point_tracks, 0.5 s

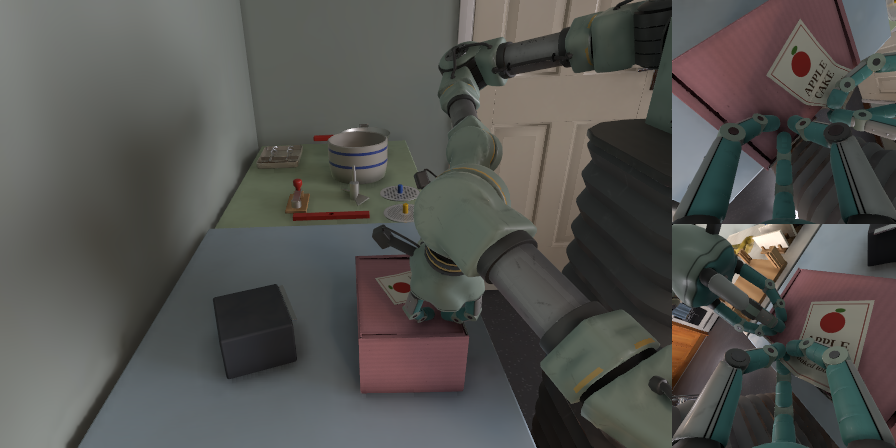R 168 70 686, -31 83 -46, -6 47 88, 1, tips 0 -7 145, 11 5 144, -7 4 145. L 143 116 638, 8 55 83, 6 -83 55, 12, tips 0 14 146, 12 -7 146, -12 -7 146. Base. Camera 509, -5 -90 -44
0: (460.8, 205.0, 0.741)
1: (447.9, 267.0, 0.677)
2: (444.1, 272.3, 0.696)
3: (0.000, -0.007, 0.145)
4: (0.011, 0.005, 0.144)
5: (-0.007, 0.004, 0.145)
10: (446.9, 265.5, 0.539)
11: (435.9, 295.4, 0.647)
12: (437.4, 316.7, 0.629)
13: (0.000, 0.014, 0.146)
14: (0.012, -0.007, 0.146)
15: (-0.012, -0.007, 0.146)
base: (0.000, 0.000, 0.000)

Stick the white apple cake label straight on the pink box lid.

0: (459.7, 202.5, 0.738)
1: (446.6, 264.7, 0.675)
2: (443.0, 269.7, 0.692)
3: (0.000, -0.002, 0.143)
4: (0.005, 0.004, 0.142)
5: (0.000, 0.000, 0.141)
10: (447.0, 267.8, 0.540)
11: (436.3, 295.7, 0.649)
12: (438.2, 321.3, 0.628)
13: (0.000, 0.014, 0.147)
14: (0.015, -0.018, 0.149)
15: (-0.012, -0.007, 0.147)
